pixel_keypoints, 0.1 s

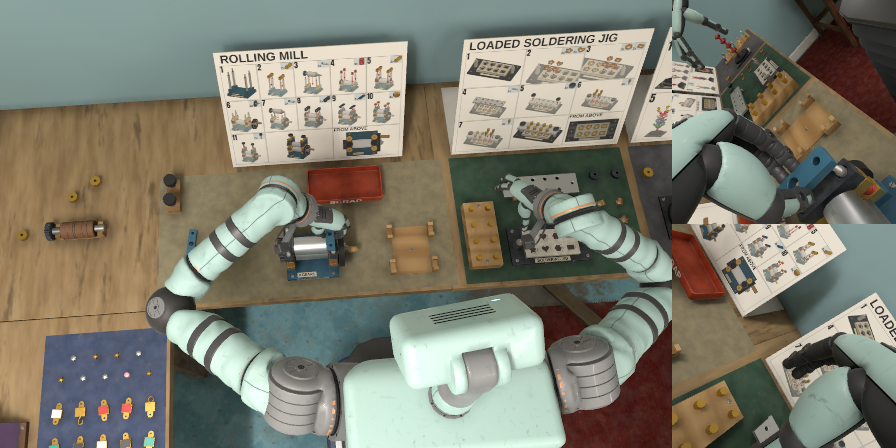R 361 -35 1229, 0 33 95, -42 -86 29, 81, tips 12 -10 103, 18 88 104, 4 88 105. L -11 20 1255, -1 33 94, -100 7 -3, 13, tips 14 -25 104, 18 -50 105, 4 -50 105. Base. Camera 1364, 1 -32 -95

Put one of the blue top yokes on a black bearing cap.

R691439500t500500500m500500500 L497485502492515502502514502t502481493i499512495m500507497
